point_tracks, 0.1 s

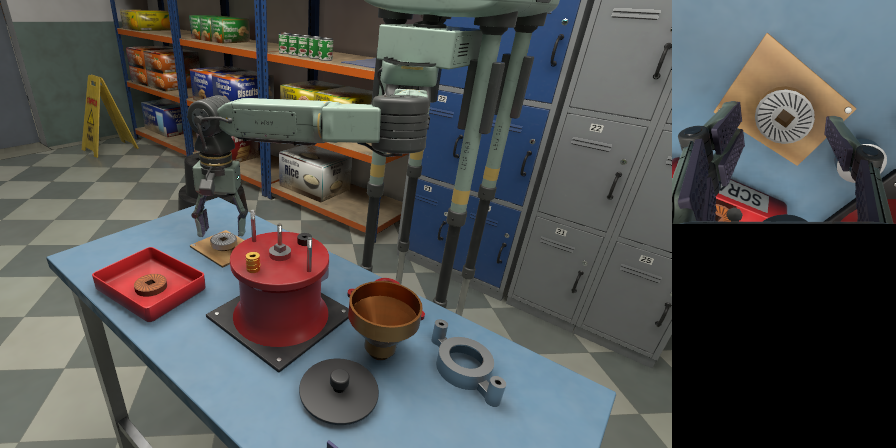R -251 8 932, -5 88 47, 100 6 -1, 73. Camera 512, 5 -88 -47
0: (216.7, 175.5, 0.876)
1: (200.3, 225.2, 0.933)
2: (242.1, 227.7, 0.932)

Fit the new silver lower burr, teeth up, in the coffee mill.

0: (217.3, 180.3, 0.880)
1: (201.0, 229.4, 0.937)
2: (242.6, 232.0, 0.936)
